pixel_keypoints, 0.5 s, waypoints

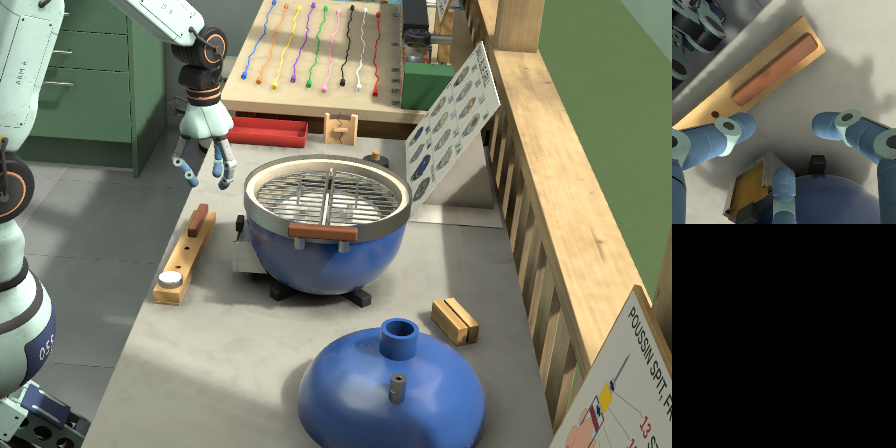R -231 -86 1818, 2 89 46, 96 -15 25, 47, tips 0 -32 147, 28 15 146, -27 16 146. Base. Camera 901, 6 -89 -46

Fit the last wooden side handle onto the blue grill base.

R365375520349461525381465514i500500500m500500500 B500500500
